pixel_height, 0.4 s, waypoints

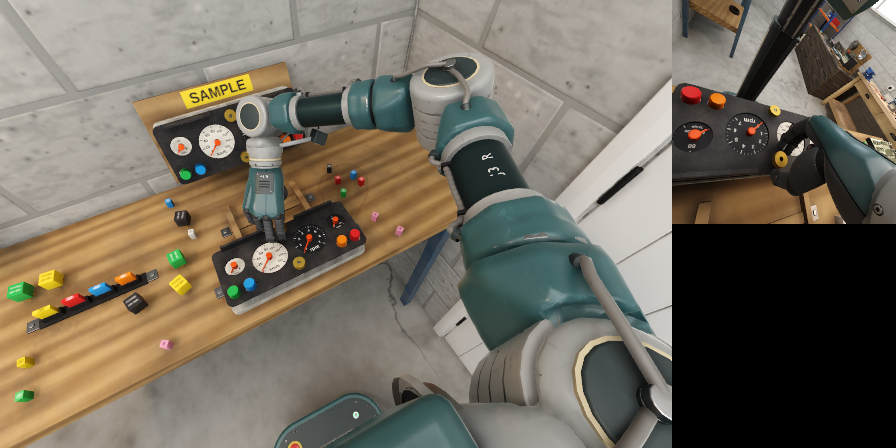R -121 524 356, -1 100 -1, -1 -1 -100, 29, tips 15 25 125, 23 69 125, 6 68 125, -10 40 66, -21 39 60. Base. Camera 591, 0 82 57, 100 0 0

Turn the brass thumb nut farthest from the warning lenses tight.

R279225067502396499501t499500500i500500500m500500500r500500500l500500500 B500500500
